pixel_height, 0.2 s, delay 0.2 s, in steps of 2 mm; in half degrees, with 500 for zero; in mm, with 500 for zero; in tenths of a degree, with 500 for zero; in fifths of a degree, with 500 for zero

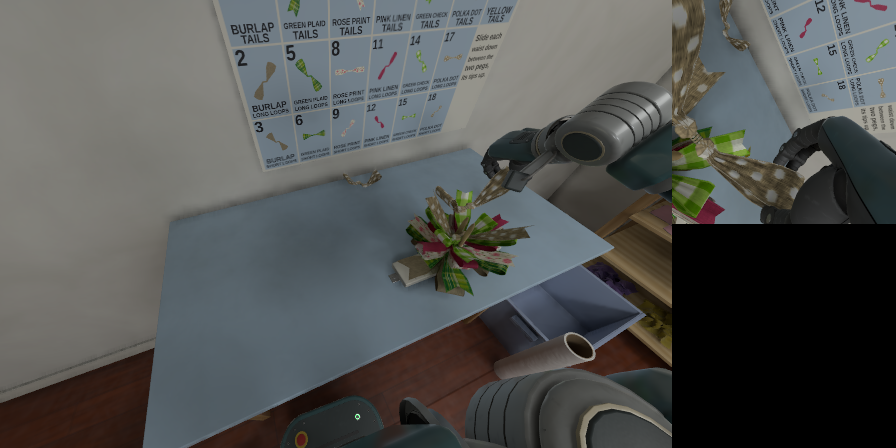R 360 307 398, 45 87 20, -40 0 92, 36, tips 15 20 124, 23 71 125, 7 71 125, -10 43 56, -22 42 51. Base. Head -17 49. Camera 1408, 0 75 66, 100 0 0

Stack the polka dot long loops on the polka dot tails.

R508181546500500500485t503528492i498485496m499486495r500499500l500500500 B500500500
